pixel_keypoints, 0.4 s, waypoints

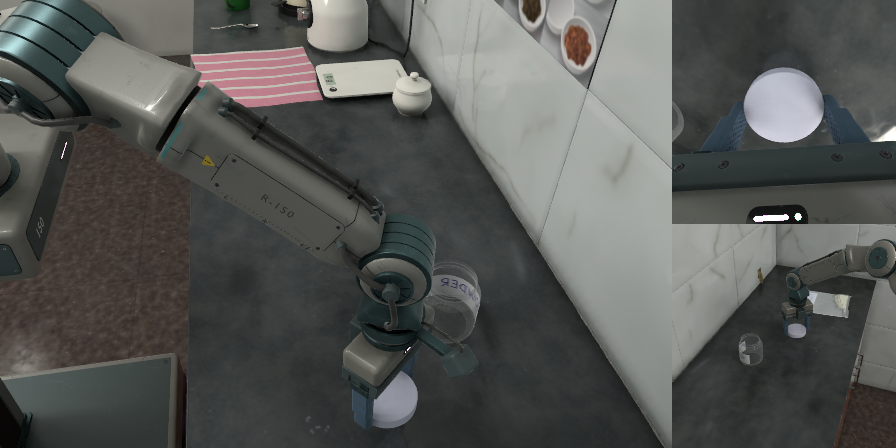R 59 204 704, 1 76 65, -63 51 -59, 76. Camera 685, 1 -75 -66

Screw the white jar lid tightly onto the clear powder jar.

R582529513586600512561673511
